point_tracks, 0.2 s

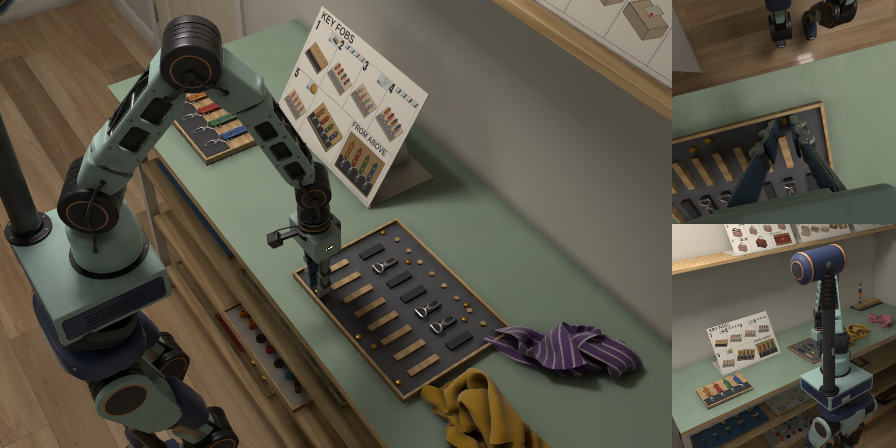R -36 120 1716, 3 67 74, -58 -59 56, 21. Base. Camera 2211, 0 -69 -72
0: (314.9, 242.8, 1.627)
1: (323.2, 287.5, 1.704)
2: (311.8, 274.8, 1.727)
base: (0.000, 0.000, 0.000)

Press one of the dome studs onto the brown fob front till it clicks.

0: (314.9, 245.5, 1.632)
1: (323.2, 289.9, 1.710)
2: (311.9, 277.2, 1.733)
